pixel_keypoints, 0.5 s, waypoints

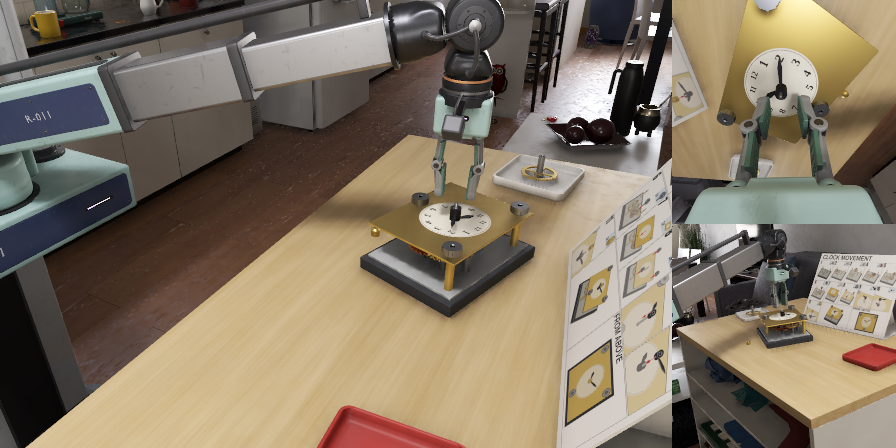R 172 -55 805, 1 87 50, -96 -14 26, 32. Base. Camera 489, -1 -87 -50

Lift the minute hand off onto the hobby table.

R627350514636471512601464512 B500500500
